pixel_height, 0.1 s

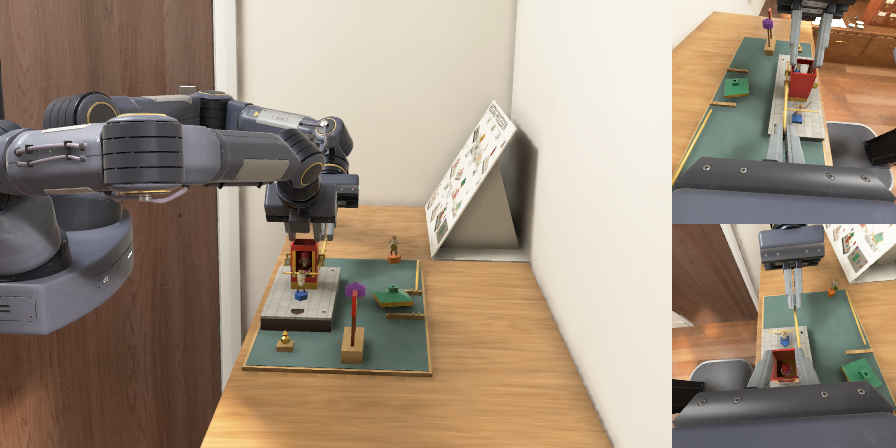R -48 427 1542, 4 71 70, 100 0 -6, 31. L -13 459 1665, -4 64 -77, -100 0 6, 4. Base. Camera 550, 0 26 97, 100 -1 0

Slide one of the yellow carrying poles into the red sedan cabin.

R304232123500500500500 L325234091500500500501 B500500500
